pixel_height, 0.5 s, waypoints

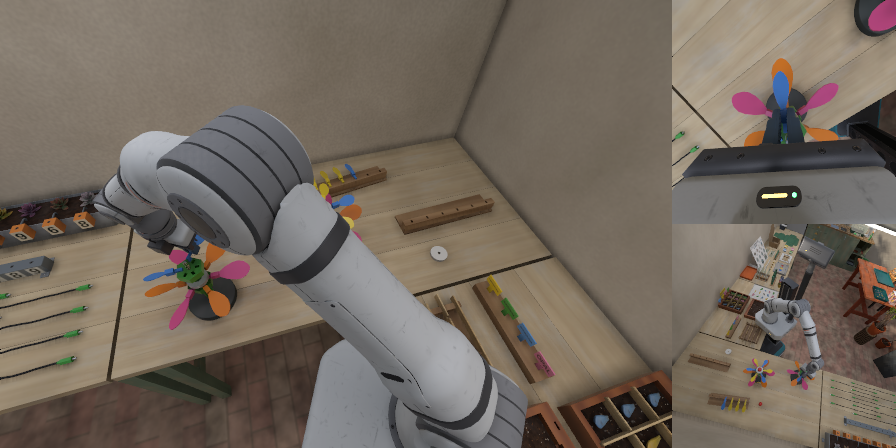R -342 592 370, 5 98 18, 97 0 -24, 8. Base. Head 11 53. Camera 801, 0 80 60, 100 0 0

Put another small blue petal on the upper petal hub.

R194251193500501500498 B500500500 E500499
